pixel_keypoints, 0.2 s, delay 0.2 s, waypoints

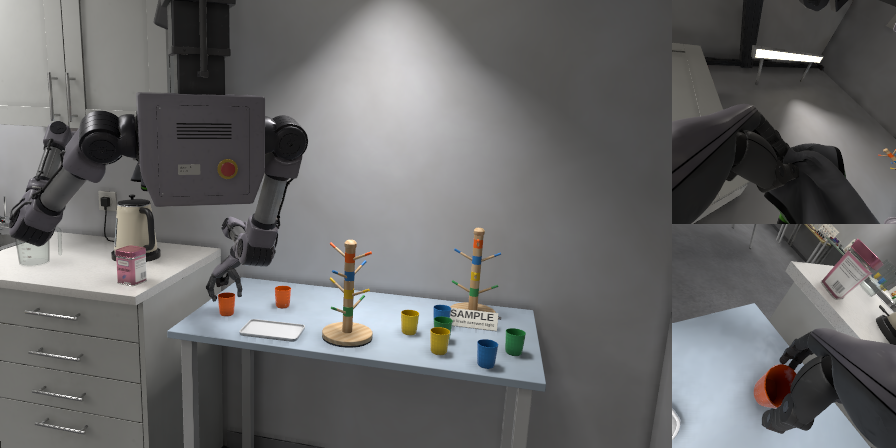R -372 243 2044, 11 97 22, -99 12 -7, 69, tips 15 5 124, 24 89 125, 5 88 125, -11 40 66, -27 38 59. L -609 -252 1866, 78 36 50, -42 91 0, 3, tips 18 -30 125, 21 -51 126, 5 -46 125, -12 -43 56, -28 -40 51. Base. Camera 1568, 3 -98 -22

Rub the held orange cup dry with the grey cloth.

R385555500402603500379607501t500503500i500497500m500496500r500500500l500500500 L267351500304381500305375500t500476492i499514494m500508495r500500500l501501501 B500500500
